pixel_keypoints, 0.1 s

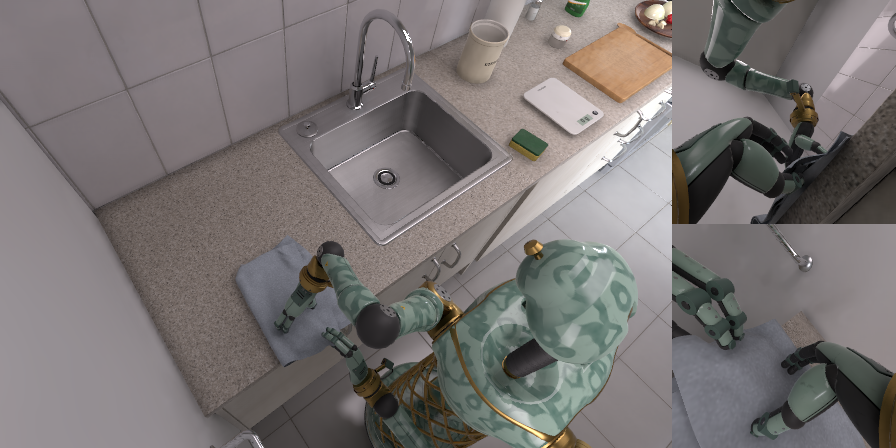R -86 215 968, -6 52 85, -75 54 -39, 70, tips 13 -2 104, 18 80 105, 4 81 105. L -15 251 939, -75 -52 39, 3 57 82, 24, tips 13 -21 104, 17 -58 105, 3 -57 105. Camera 1867, 5 -52 -85

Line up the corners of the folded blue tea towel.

R461609502476621501448655504t499502500i500500500m501499501 L533719488493671497491658492t500500500i500500500m500499500
